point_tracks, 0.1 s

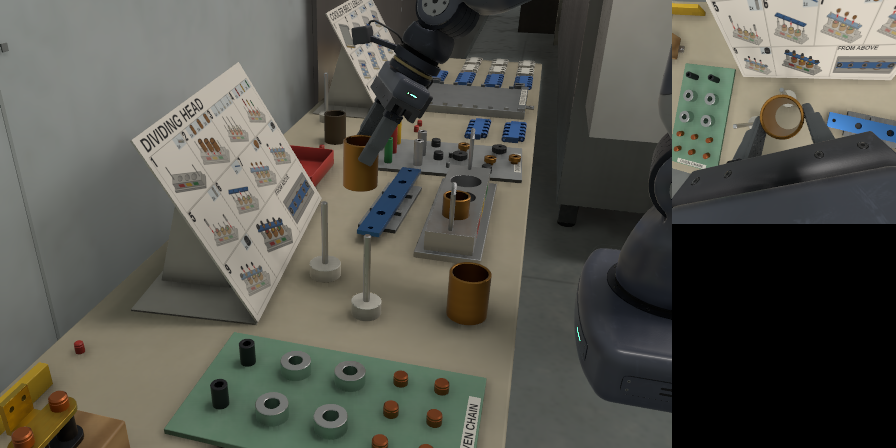R 42 -110 966, -49 81 33, -14 -45 89, 51. Base. Camera 551, -1 -89 -46
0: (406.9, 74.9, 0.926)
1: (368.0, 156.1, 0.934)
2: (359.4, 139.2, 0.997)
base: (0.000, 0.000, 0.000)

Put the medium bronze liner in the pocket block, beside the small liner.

0: (430.5, 65.7, 0.954)
1: (390.6, 143.1, 0.969)
2: (384.3, 129.4, 1.024)
